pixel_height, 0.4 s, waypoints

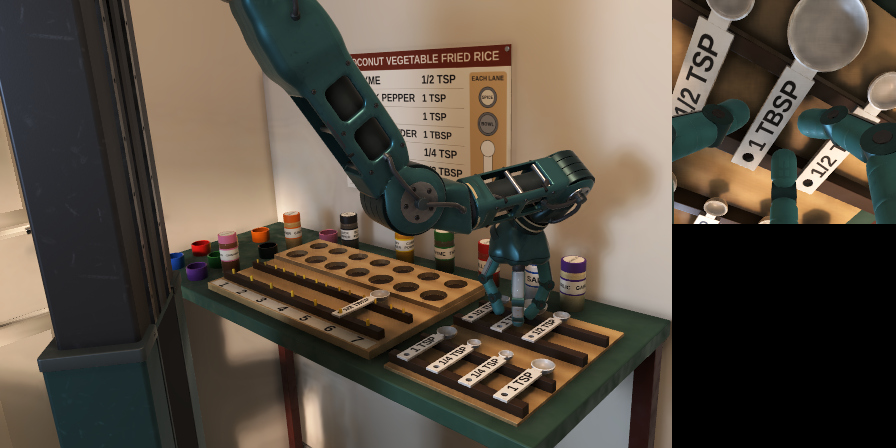R 267 438 908, 0 100 0, 68 0 -73, 33, tips 0 -35 152, 17 10 153, -18 10 152. Base. Camera 479, -2 28 96, 100 7 0

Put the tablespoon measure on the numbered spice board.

R517318029500500500501t500500500i499499499m499500499 B500500500
